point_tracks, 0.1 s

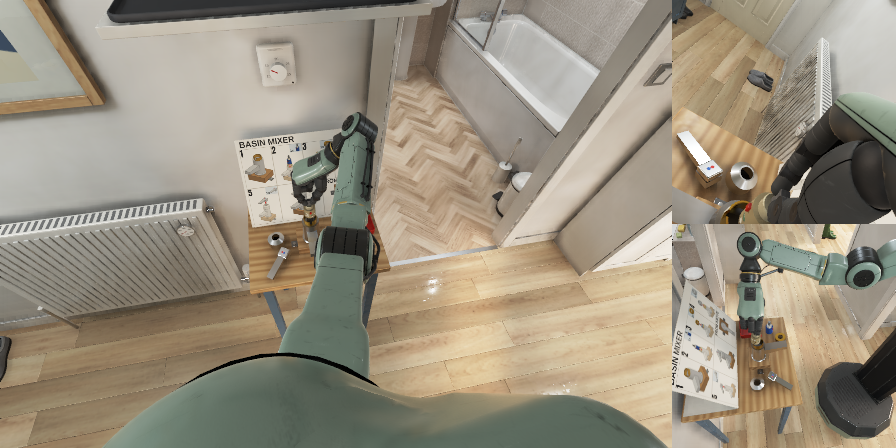R -78 -68 929, -6 60 80, -100 0 -7, 0, tips 17 47 148, 22 68 150, 8 52 81, -13 49 72. Camera 1758, 0 -61 -80
0: (307.7, 169.1, 0.833)
1: (311.6, 199.6, 0.929)
2: (304.7, 199.5, 0.928)
3: (0.017, 0.047, 0.148)
4: (0.022, 0.068, 0.150)
5: (0.008, 0.052, 0.081)
6: (-0.013, 0.049, 0.072)

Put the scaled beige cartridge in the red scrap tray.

0: (316.7, 160.7, 0.824)
1: (319.8, 192.7, 0.919)
2: (312.7, 192.0, 0.919)
3: (0.024, 0.076, 0.135)
4: (0.027, 0.040, 0.137)
5: (0.008, 0.052, 0.078)
6: (-0.013, 0.050, 0.070)
